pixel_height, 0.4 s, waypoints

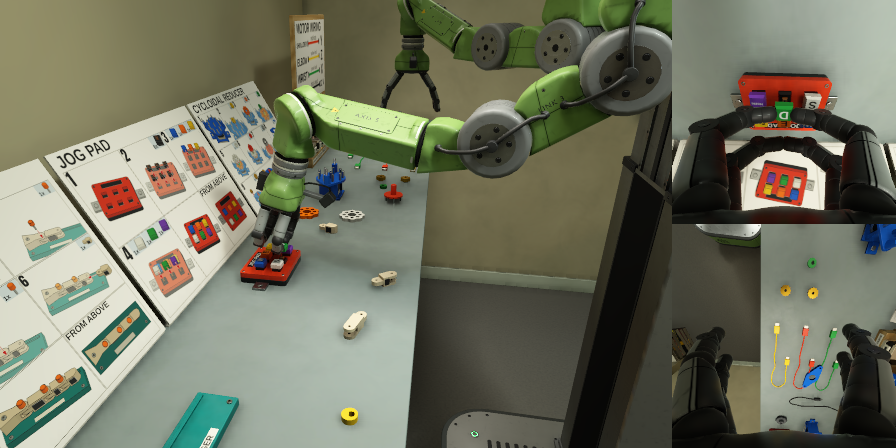R 204 240 1386, 0 100 0, -100 0 8, 126, tips 18 -74 147, 18 74 147, -18 74 147, -18 -74 147. L -121 395 816, -25 97 5, -19 0 -98, 12, tips 18 13 130, 18 -15 130, -18 -6 130, -18 6 130. Base. Camera 445, 0 40 92, 100 1 0

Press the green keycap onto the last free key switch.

R409105206500500500500m500500500 L271250040500500500488t500491495i500513493m500513492r500488492
